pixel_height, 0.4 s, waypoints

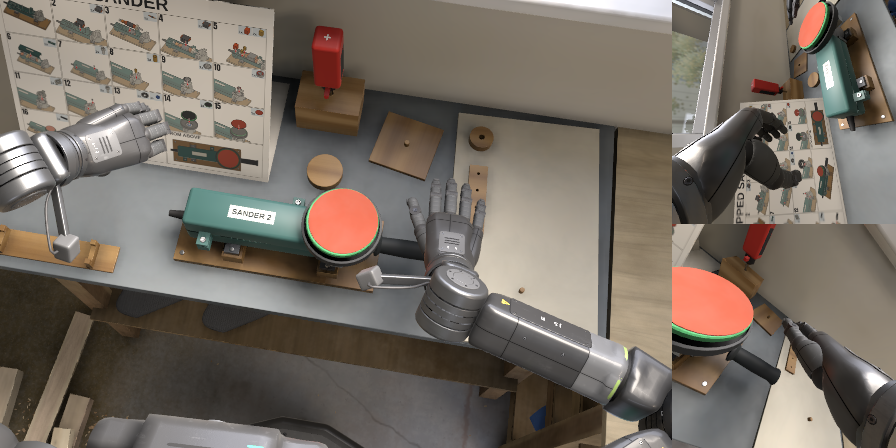R 147 1045 362, 2 99 12, 17 -12 98, 29, tips 58 103 75, 27 143 97, 4 150 105, -17 144 98, -40 121 87. L -280 921 465, -17 86 47, -94 0 -35, 63, tips 15 -8 124, 21 -86 126, 4 -86 126, -12 -86 121, -28 -88 109. Base. Camera 1143, 0 93 36, 100 0 0

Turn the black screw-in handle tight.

R432252098500500500501t498501500i500500500m500505495r500500500l500501499 L126150222500501500501t500500500m500500500r500500500l500500500 B477500500
